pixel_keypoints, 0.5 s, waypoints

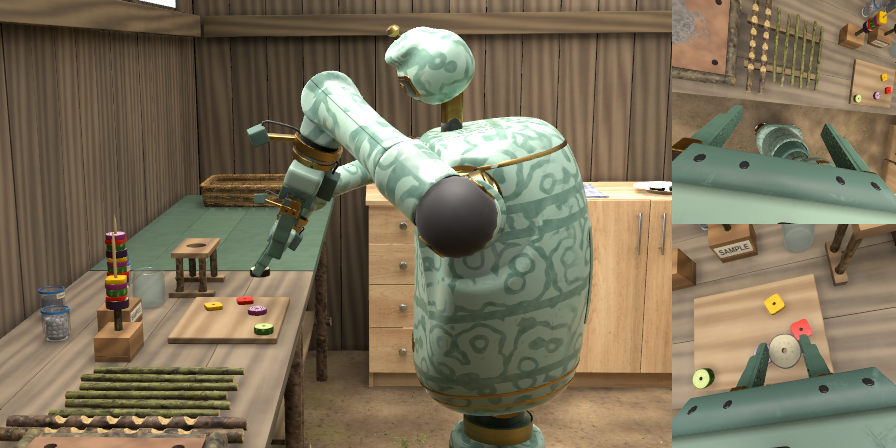R -173 98 1983, -55 82 15, -1 -19 98, 43. L -75 12 1283, -34 84 43, 15 -40 90, 110. Base. Camera 586, -1 -98 -19

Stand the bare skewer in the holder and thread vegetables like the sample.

R395452431365527426364519425 L475404500 B500500500
